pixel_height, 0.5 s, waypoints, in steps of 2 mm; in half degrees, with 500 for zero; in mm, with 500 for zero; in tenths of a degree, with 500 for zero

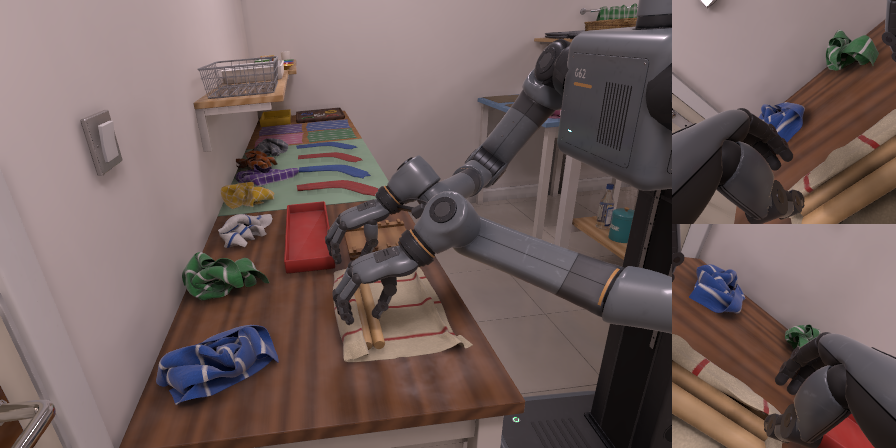R -6 453 833, -25 97 -2, -97 -25 -7, 34, tips 17 21 124, 26 72 124, 6 72 124, -15 72 121. L 11 450 636, -24 97 -3, 97 24 7, 35, tips 17 -21 124, 26 -72 125, 6 -72 125, -15 -73 121. Base. Camera 1325, -3 41 91, 100 8 0

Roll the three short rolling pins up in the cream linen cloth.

R354256437499500511501t501499500i500500500m500500500r500499500 L368307438499500511501t500500500i500501500m500501500r500501500 B500500500
